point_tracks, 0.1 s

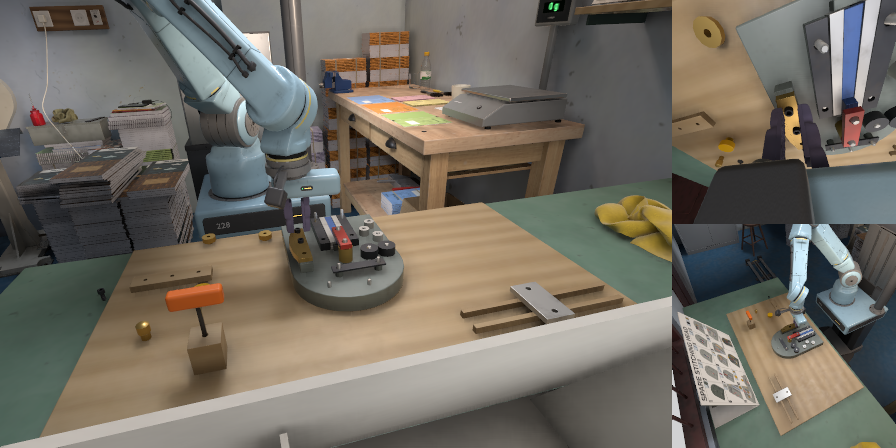R -70 0 621, 4 90 44, 99 -9 11, 15. Camera 349, -4 -90 -44
0: (285.9, 152.3, 0.568)
1: (282.4, 224.3, 0.619)
2: (303.2, 222.3, 0.623)

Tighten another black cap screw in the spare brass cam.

0: (286.2, 152.4, 0.569)
1: (286.7, 223.9, 0.621)
2: (299.4, 222.7, 0.623)
